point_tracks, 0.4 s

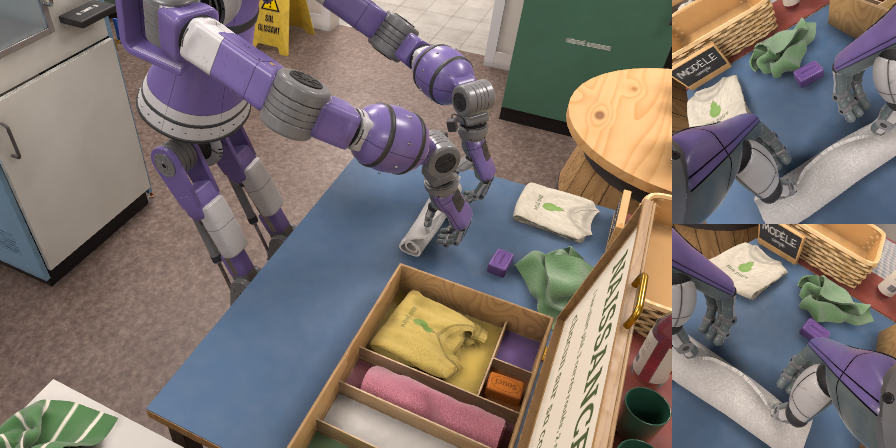R 214 7 1275, -34 47 82, 84 54 4, 22, tips 15 28 125, 21 65 125, 4 65 125, -12 66 121. L 274 -71 1364, -44 61 66, -77 -64 7, 22, tips 15 -29 124, 21 -65 125, 4 -66 125, -12 -66 121. Base. Camera 1699, 0 -75 -66
0: (464.7, 198.1, 1.177)
1: (427.5, 221.0, 1.275)
2: (443.9, 231.6, 1.276)
3: (0.015, 0.028, 0.125)
4: (0.021, 0.065, 0.125)
5: (0.004, 0.065, 0.125)
6: (-0.012, 0.066, 0.121)
10: (487.9, 155.6, 1.285)
11: (448.6, 185.9, 1.366)
12: (462.9, 197.5, 1.363)
13: (0.015, -0.029, 0.124)
14: (0.021, -0.065, 0.125)
15: (0.004, -0.066, 0.125)
16: (-0.012, -0.066, 0.121)
base: (0.000, 0.000, 0.000)

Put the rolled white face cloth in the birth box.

0: (466.4, 198.7, 1.177)
1: (427.1, 220.4, 1.274)
2: (446.6, 233.2, 1.276)
3: (0.015, 0.025, 0.125)
4: (0.021, 0.068, 0.125)
5: (0.004, 0.069, 0.125)
6: (-0.012, 0.069, 0.121)
10: (489.0, 156.3, 1.284)
11: (447.8, 185.2, 1.364)
12: (465.2, 199.2, 1.361)
13: (0.015, -0.025, 0.124)
14: (0.021, -0.069, 0.125)
15: (0.004, -0.069, 0.125)
16: (-0.013, -0.070, 0.122)
